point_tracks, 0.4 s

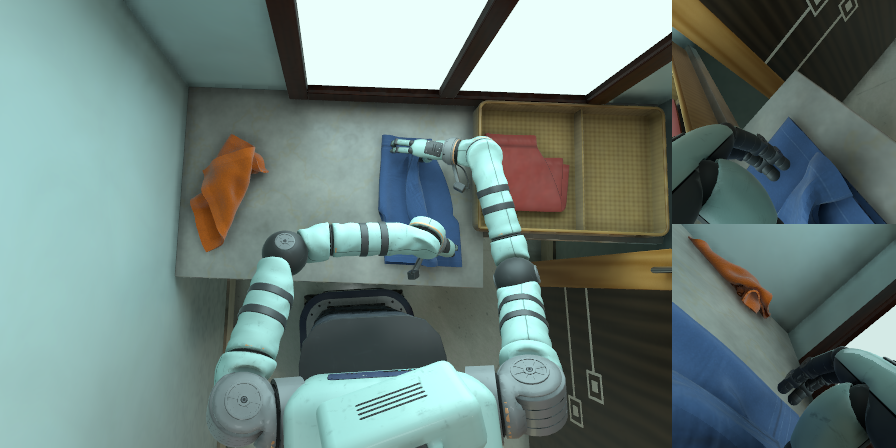R 177 -177 1246, -40 -1 92, -87 -30 -38, 61, tips 13 2 105, 18 76 105, 3 76 105. L 233 67 1209, -24 10 97, -97 -7 -23, 61, tips 13 -2 105, 17 -76 105, 4 -75 105. Base. Camera 1989, 0 -11 -99
0: (432.3, 147.0, 1.136)
1: (417.8, 158.8, 1.261)
2: (391.7, 147.4, 1.230)
3: (0.013, 0.002, 0.105)
4: (0.018, 0.076, 0.105)
5: (0.003, 0.076, 0.105)
10: (452.7, 247.4, 1.093)
11: (414.5, 249.2, 1.200)
12: (444.9, 251.1, 1.218)
13: (0.013, -0.002, 0.105)
14: (0.017, -0.076, 0.105)
15: (0.004, -0.075, 0.105)
base: (0.000, 0.000, 0.000)

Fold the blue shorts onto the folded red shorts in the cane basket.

0: (434.9, 146.8, 1.136)
1: (420.1, 158.6, 1.262)
2: (394.2, 147.3, 1.231)
3: (0.013, 0.003, 0.105)
5: (0.004, 0.076, 0.105)
10: (455.7, 247.4, 1.093)
11: (417.4, 249.2, 1.200)
12: (447.4, 251.1, 1.218)
13: (0.013, -0.003, 0.105)
